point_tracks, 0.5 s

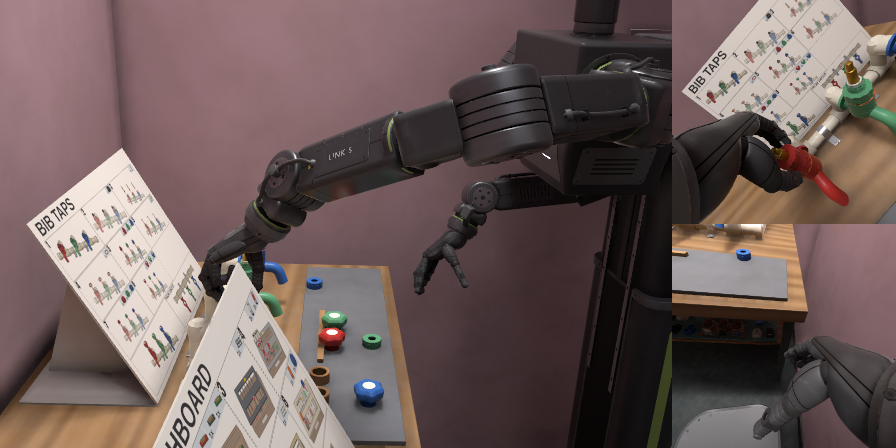R 216 128 1452, 6 97 -22, -89 16 43, 81, tips 13 -10 103, 18 89 104, 3 90 105, -11 90 102, -24 88 86. L -143 99 1010, -1 94 33, 98 7 -18, 35, tips 12 -16 105, 20 -63 106, 5 -63 105, -9 -34 54, -18 -33 48. Camera 570, 3 -94 -33
0: (434.7, 228.3, 1.479)
1: (463.8, 282.2, 1.430)
2: (417.1, 288.0, 1.473)
3: (0.013, -0.010, 0.103)
4: (0.018, 0.089, 0.104)
5: (0.003, 0.090, 0.105)
6: (-0.011, 0.090, 0.102)
7: (-0.024, 0.088, 0.086)
10: (231.6, 212.6, 0.971)
11: (253.5, 294.0, 1.005)
12: (216.9, 290.7, 1.015)
13: (0.012, -0.016, 0.105)
14: (0.020, -0.063, 0.106)
15: (0.005, -0.063, 0.105)
16: (-0.009, -0.034, 0.054)
17: (-0.018, -0.033, 0.048)

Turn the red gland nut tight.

0: (434.7, 228.3, 1.479)
1: (463.8, 282.3, 1.430)
2: (417.1, 288.1, 1.473)
10: (232.1, 211.1, 0.969)
11: (245.5, 286.5, 1.024)
12: (221.7, 295.5, 0.993)
13: (0.013, -0.018, 0.105)
14: (0.020, -0.054, 0.106)
15: (0.005, -0.056, 0.105)
16: (-0.009, -0.034, 0.055)
17: (-0.018, -0.033, 0.050)
